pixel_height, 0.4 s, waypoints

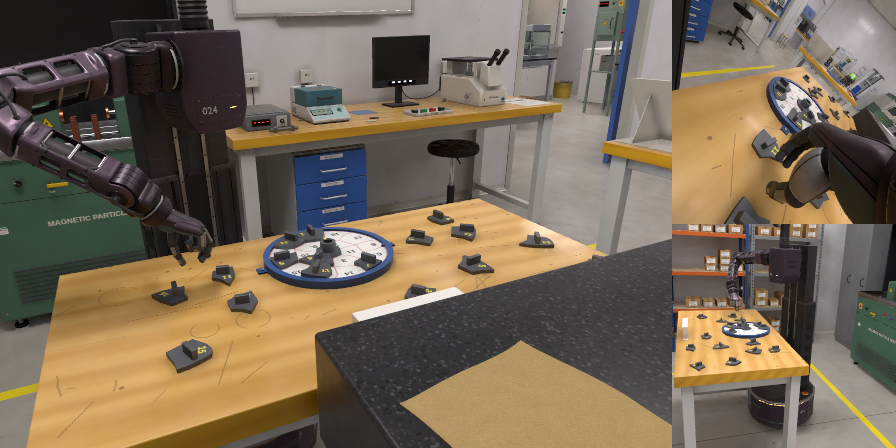R -307 428 923, 1 100 1, 88 -1 47, 25, tips 13 21 104, 20 58 106, 6 58 105, -8 34 55, -18 33 50. Base. Camera 497, -1 36 93, 100 3 0

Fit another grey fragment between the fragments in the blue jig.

R171271057499507500501t500500500i500500500m500500500r500499500l500500500 B500500500
